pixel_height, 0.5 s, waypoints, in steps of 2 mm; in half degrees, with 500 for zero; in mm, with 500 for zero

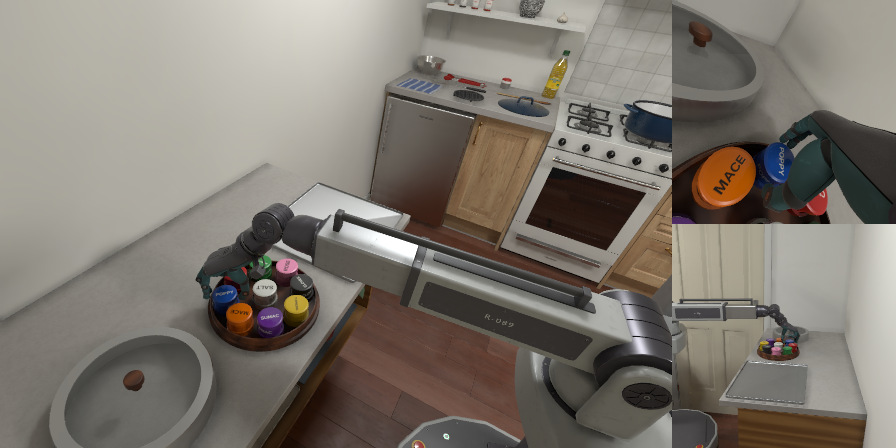R -196 645 574, 0 100 0, -100 0 5, 63, tips 15 9 122, 23 86 123, 7 86 123, -8 31 77, -18 32 69. Camera 1565, 5 60 80, 100 -9 0

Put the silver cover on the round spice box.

R223289466500500500493t500505500i500497500m500496500r500500500l501500502
